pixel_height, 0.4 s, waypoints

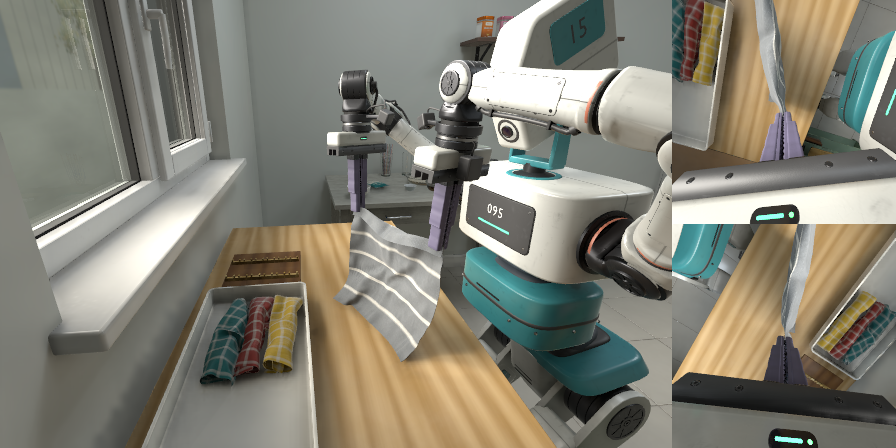R 47 244 788, 1 100 -8, -84 -3 -54, 2. L 176 247 579, -6 100 5, 85 3 52, 2. Base. Camera 485, -1 34 94, 100 1 0

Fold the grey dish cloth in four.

R362191277498503503498 L446222277498501503498 B500500500
